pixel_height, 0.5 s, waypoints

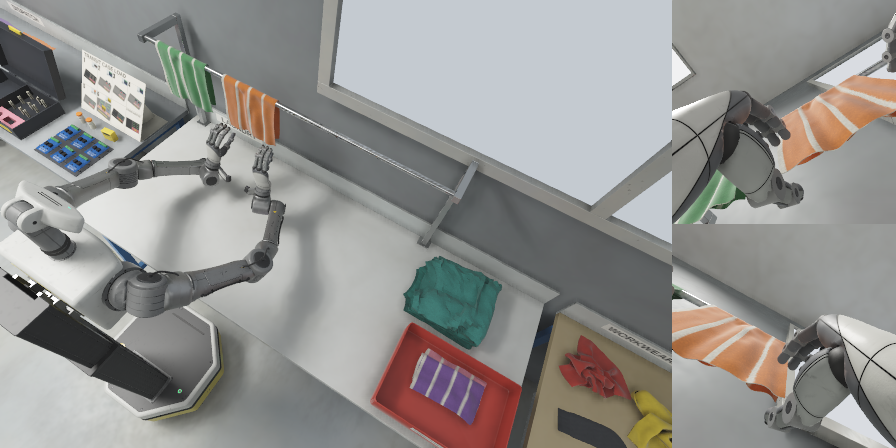R -161 1120 1034, 31 -45 84, -22 -89 -40, 58, tips 13 14 134, 25 88 135, 7 89 135, -11 89 132. L -327 1128 1136, 56 -45 70, 23 89 40, 58, tips 13 -14 134, 25 -88 135, 7 -89 135, -12 -89 132. Base. Camera 1461, 9 84 53, 99 -11 0

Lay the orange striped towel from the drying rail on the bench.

R270143364500500500498t500501499i500500500m500498500r500498500 L232124356501499500497t500499499i500502500m500501500r500502500 B500500500
